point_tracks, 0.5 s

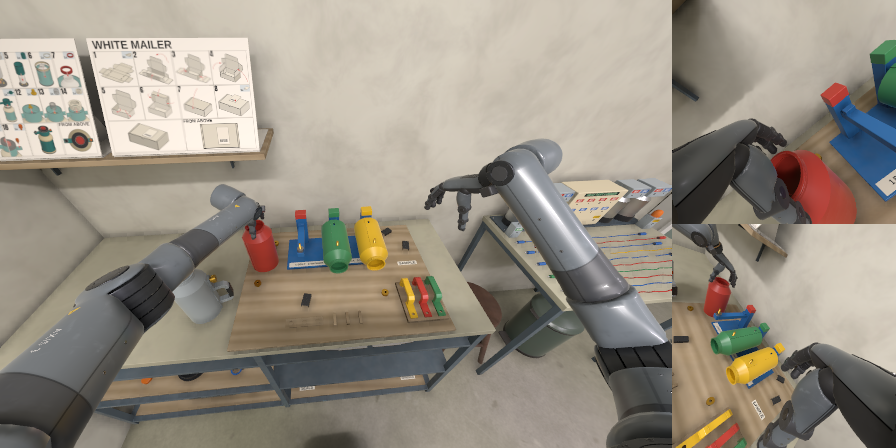R 295 -27 616, -1 75 66, -49 -58 65, 88, tips 17 -6 124, 28 99 125, 6 99 125, -17 99 122. L -298 5 856, -1 75 66, 6 66 -75, 92, tips 17 7 123, 29 -101 125, 6 -101 125, -17 -101 122. Base. Head -5 41. Camera 795, 0 -75 -66
0: (461.2, 173.1, 0.537)
1: (461.8, 224.7, 0.581)
2: (429.4, 202.7, 0.651)
3: (0.017, -0.006, 0.124)
4: (0.028, 0.099, 0.125)
5: (0.006, 0.099, 0.125)
6: (-0.017, 0.099, 0.122)
10: (247.4, 198.0, 0.777)
11: (252.2, 234.8, 0.815)
12: (258.1, 214.9, 0.898)
13: (0.017, 0.007, 0.123)
14: (0.029, -0.101, 0.125)
15: (0.006, -0.101, 0.125)
16: (-0.017, -0.101, 0.122)
base: (0.000, 0.000, 0.000)
head: (-0.086, 0.721)

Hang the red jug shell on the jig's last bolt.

0: (461.3, 173.1, 0.537)
1: (461.9, 224.8, 0.581)
2: (429.4, 202.6, 0.651)
4: (0.029, 0.099, 0.125)
10: (247.8, 198.9, 0.780)
11: (252.9, 234.4, 0.822)
12: (258.2, 216.5, 0.897)
13: (0.017, 0.000, 0.123)
14: (0.028, -0.095, 0.125)
15: (0.006, -0.096, 0.125)
16: (-0.017, -0.097, 0.121)
head: (-0.085, 0.721)
